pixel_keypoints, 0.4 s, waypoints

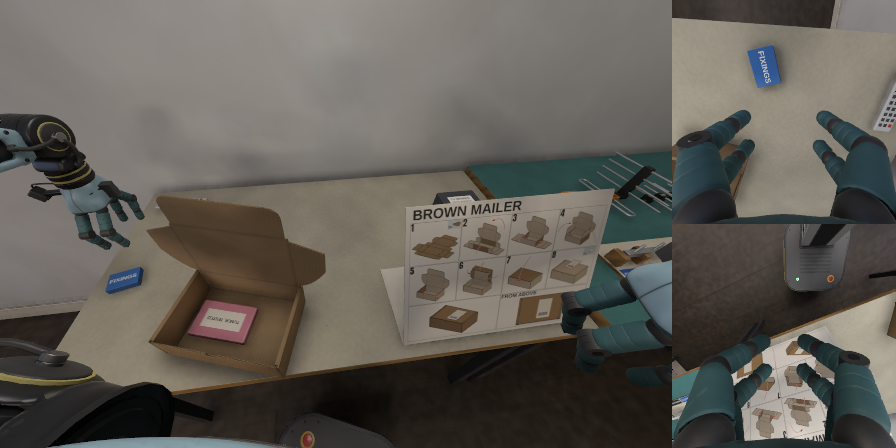R 275 126 242, 0 69 72, -97 -19 18, 27, tips 19 -22 131, 19 22 131, -19 22 131, -19 -22 131. L -486 10 546, 0 69 72, -17 -71 68, 68, tips 19 42 131, 19 -42 131, -19 -42 131, -19 42 131. Base. Camera 552, 0 -69 -72

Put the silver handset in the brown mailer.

R888595505796693501738672505i500501500m500500500r500500500 L248442504297485507278529499t500500500i500500500m500499500r500501499 B551597451
